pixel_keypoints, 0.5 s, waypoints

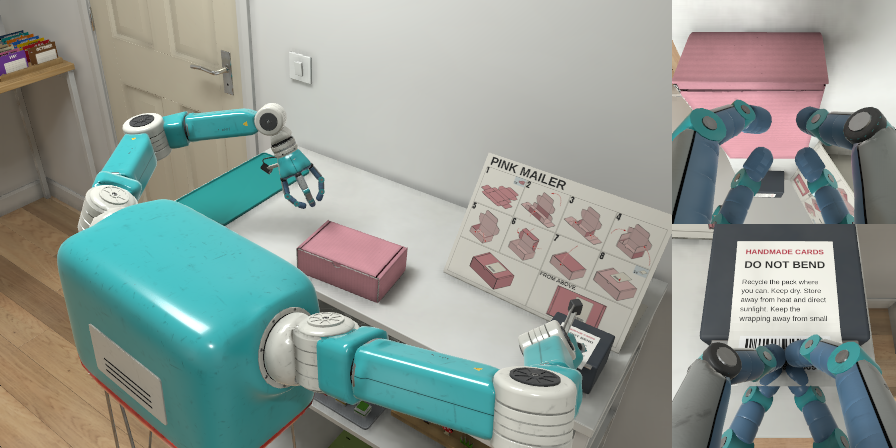R 425 249 1211, 43 25 87, 27 88 -39, 3, tips 0 -8 122, 11 0 122, 0 8 123, -8 0 122. L -61 -57 1553, 42 87 27, -16 -22 96, 26, tips 0 20 123, 20 0 123, 0 -20 123, -20 0 123. Base. Camera 968, 1 -83 -56

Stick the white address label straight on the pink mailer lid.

R717687497723690497727702498t500514491i477500485m500477484r521500485 L452396500472460498475466502t500500500i500500500m500500500r500500500 B500500500
